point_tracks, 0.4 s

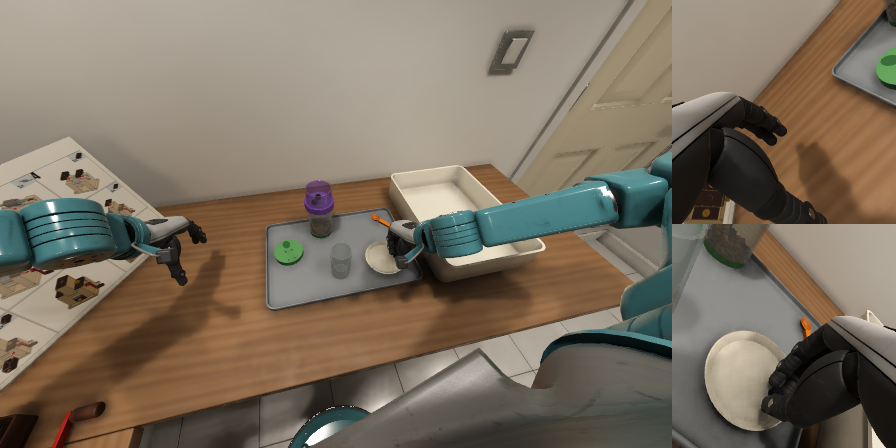R 153 77 582, 0 68 74, -25 -71 66, 9, tips 15 34 125, 21 59 125, 4 57 126. L -306 71 483, 0 69 72, 7 72 -69, 89, tips 15 5 125, 21 -99 125, 4 -98 126. Base. Head -24 47. Camera 1331, 0 -68 -74
0: (405.9, 220.9, 0.494)
1: (397.5, 257.7, 0.573)
2: (392.7, 248.7, 0.592)
3: (0.015, 0.034, 0.125)
4: (0.021, 0.059, 0.125)
5: (0.004, 0.057, 0.126)
10: (159.0, 215.9, 0.396)
11: (180.3, 279.3, 0.445)
12: (199.0, 236.9, 0.520)
13: (0.015, 0.005, 0.125)
14: (0.021, -0.099, 0.125)
15: (0.004, -0.098, 0.126)
base: (0.000, 0.000, 0.000)
head: (-0.423, 0.825)

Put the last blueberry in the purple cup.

0: (391.4, 183.3, 0.448)
1: (383.7, 227.5, 0.530)
2: (380.4, 221.4, 0.543)
3: (0.015, 0.038, 0.124)
4: (0.021, 0.057, 0.124)
5: (0.004, 0.055, 0.125)
10: (158.8, 215.8, 0.396)
11: (180.2, 279.2, 0.445)
12: (198.9, 236.9, 0.520)
14: (0.022, -0.098, 0.125)
15: (0.004, -0.099, 0.126)
